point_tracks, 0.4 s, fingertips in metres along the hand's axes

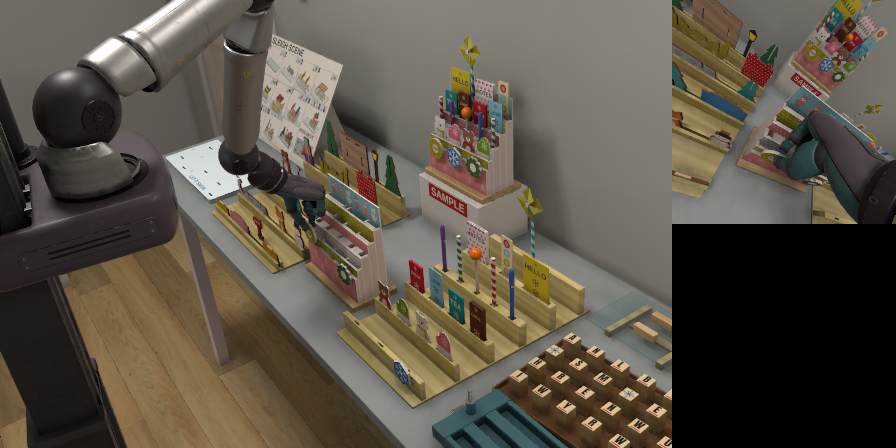R -54 -2 1566, 16 84 52, 89 -35 28, 0, tips 15 36 124, 17 51 125, 6 44 65, -10 42 58, -22 41 53. Base. Camera 917, -13 -85 -51
0: (298.4, 171.6, 1.503)
1: (304.7, 223.8, 1.563)
2: (313.4, 220.4, 1.569)
3 thumb: (0.015, 0.036, 0.124)
4 index: (0.017, 0.051, 0.125)
5 middle: (0.006, 0.044, 0.065)
6 ring: (-0.010, 0.042, 0.058)
7 little: (-0.022, 0.041, 0.053)
base: (0.000, 0.000, 0.000)

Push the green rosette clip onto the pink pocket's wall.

0: (299.8, 181.6, 1.515)
1: (306.9, 232.7, 1.575)
2: (315.7, 229.2, 1.581)
3 thumb: (0.016, 0.045, 0.122)
4 index: (0.018, 0.048, 0.124)
6 ring: (-0.011, 0.042, 0.058)
7 little: (-0.021, 0.041, 0.053)
